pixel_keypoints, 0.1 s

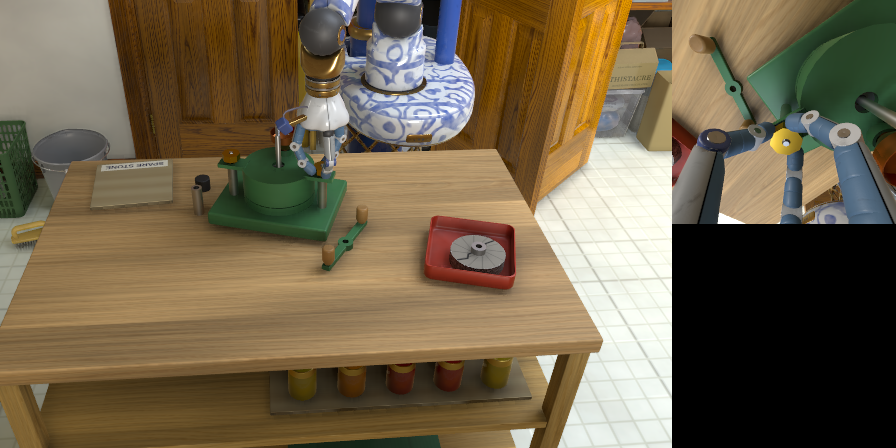R -23 -104 1231, -1 81 58, -25 -57 79, 25, tips 0 -19 145, 21 -2 144, -9 20 144. Base. Camera 761, 2 -81 -59

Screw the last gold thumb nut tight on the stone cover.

R486323500488419506485406496t501527484i456503472m521459470 B500500500
